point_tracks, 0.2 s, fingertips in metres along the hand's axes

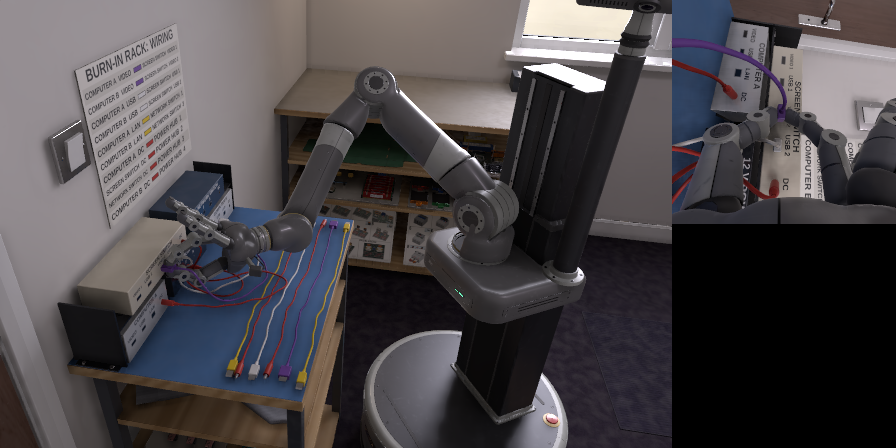R -327 80 1092, -83 24 -51, 10 -83 -55, 3, tips 0 -19 175, 30 126 156, 0 8 177, -30 125 157. Base. Camera 756, 3 -85 -52
0: (228.9, 247.0, 1.153)
1: (174.5, 266.8, 1.098)
2: (173.8, 257.8, 1.086)
3 thumb: (0.000, -0.019, 0.175)
4 index: (0.030, 0.126, 0.156)
5 middle: (0.000, 0.008, 0.177)
6 ring: (-0.030, 0.125, 0.157)
base: (0.000, 0.000, 0.000)

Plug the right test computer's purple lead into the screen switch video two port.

0: (229.8, 247.1, 1.153)
1: (175.5, 266.3, 1.097)
2: (174.9, 258.5, 1.086)
3 thumb: (0.000, -0.008, 0.172)
4 index: (0.030, 0.125, 0.157)
5 middle: (0.000, -0.018, 0.161)
6 ring: (-0.030, 0.125, 0.156)
